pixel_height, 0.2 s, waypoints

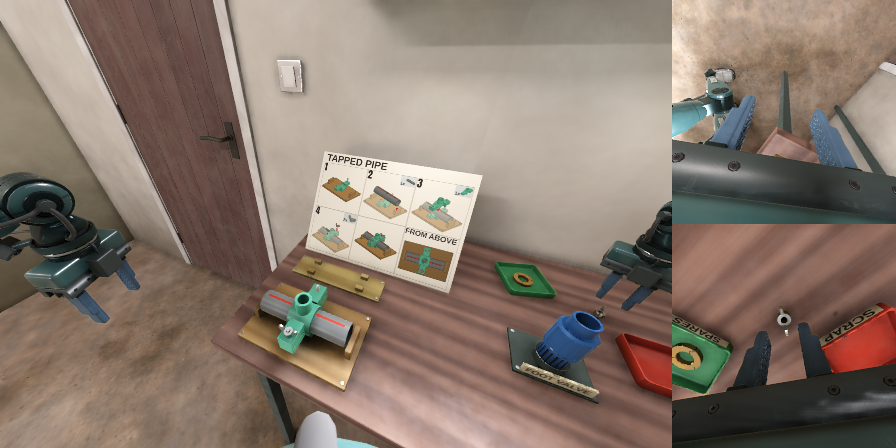R 615 441 341, 1 100 -2, 65 -2 -76, 31. L -400 366 280, 0 100 -1, 9 0 100, 60. Base. Camera 503, 0 58 82, 100 0 0

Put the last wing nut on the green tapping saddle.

R603308024500499499500 L116298137 B500500500
